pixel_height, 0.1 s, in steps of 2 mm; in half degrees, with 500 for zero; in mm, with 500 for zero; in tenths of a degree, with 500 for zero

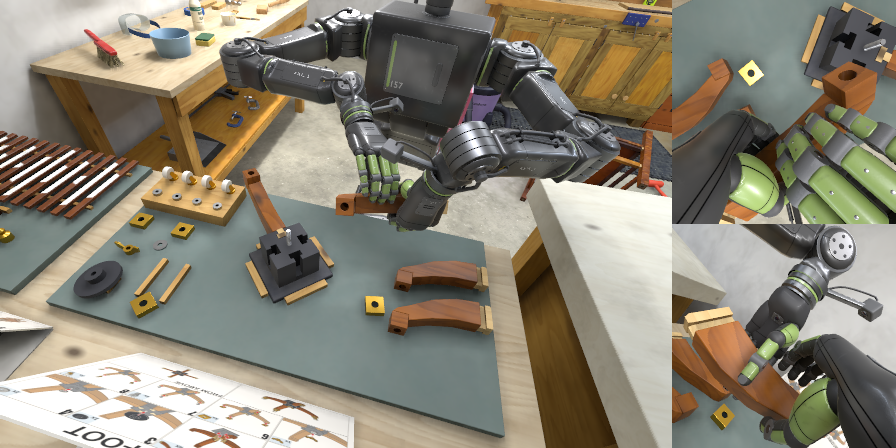R 110 395 471, 8 86 -50, 30 -50 -81, 56, tips 17 12 124, 23 84 125, 4 80 126, -12 79 122, -28 81 110. L 152 418 477, -10 54 84, 14 -82 55, 27, tips 18 -27 124, 20 -70 126, 3 -67 125, -12 -65 121, -27 -64 108. Base. Camera 1385, 5 72 69, 100 -7 0

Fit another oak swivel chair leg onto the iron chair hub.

R377191496500500500503t499497501i498500500m500504500r500506500l500506499 L396200484500500500485t504448468i500536484m502517494r501507498l500501500 B500500500
